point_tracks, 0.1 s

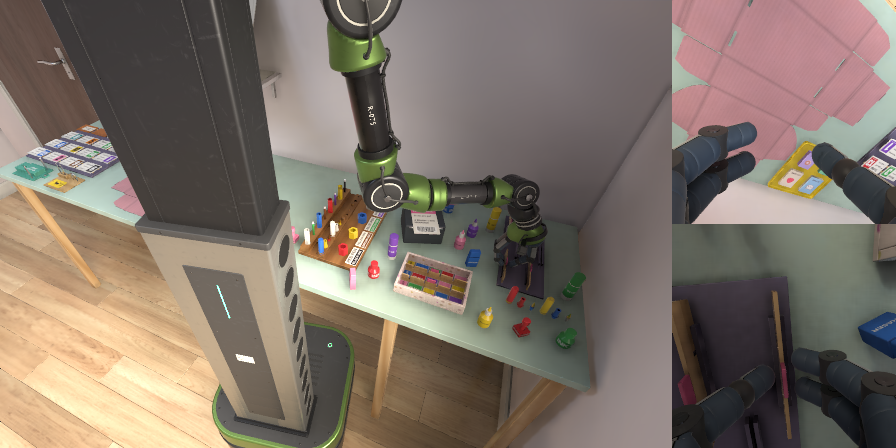R 485 104 996, -9 71 70, -91 -34 23, 12, tips 0 -15 146, 12 14 146, -12 14 146. L -539 -326 1134, -18 57 80, -98 -6 -17, 39, tips 0 29 145, 12 -27 146, -12 -27 146. Base. Camera 792, -1 -74 -67
0: (526.2, 230.3, 0.912)
1: (512.1, 261.8, 0.992)
2: (500.5, 257.6, 1.000)
3: (0.000, -0.015, 0.146)
4: (0.012, 0.014, 0.146)
5: (-0.012, 0.014, 0.146)
10: (159.4, 89.2, 1.037)
11: (158.0, 120.8, 1.128)
12: (177.5, 122.8, 1.139)
13: (0.000, 0.029, 0.145)
14: (0.012, -0.027, 0.146)
15: (-0.012, -0.027, 0.146)
base: (0.000, 0.000, 0.000)

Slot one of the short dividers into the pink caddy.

0: (526.1, 230.3, 0.912)
1: (510.4, 261.2, 0.993)
2: (502.1, 258.2, 0.999)
3: (0.000, -0.011, 0.146)
4: (0.012, 0.010, 0.146)
5: (-0.012, 0.010, 0.146)
10: (159.5, 89.2, 1.037)
11: (158.1, 120.8, 1.128)
12: (177.6, 122.8, 1.139)
14: (0.012, -0.028, 0.146)
15: (-0.012, -0.028, 0.146)
